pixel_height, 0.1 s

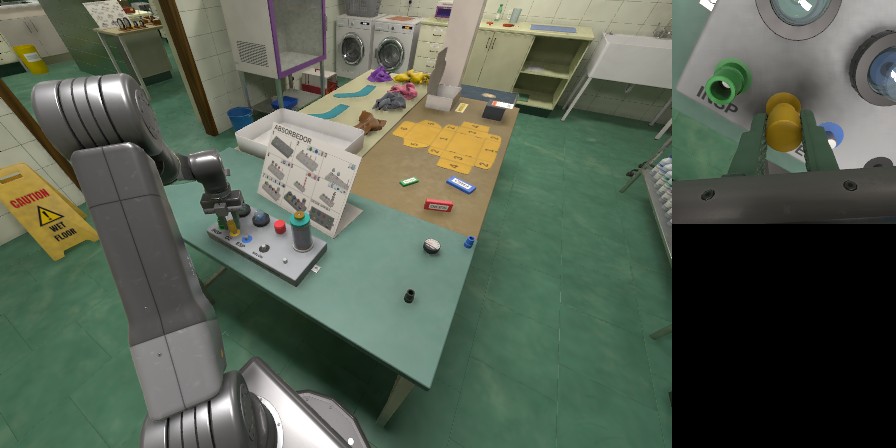R -337 618 611, 0 100 0, 99 0 15, 26. Base. Head -52 45. Camera 696, 0 71 71, 100 0 0

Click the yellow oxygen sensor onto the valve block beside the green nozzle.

R232225070500500500474
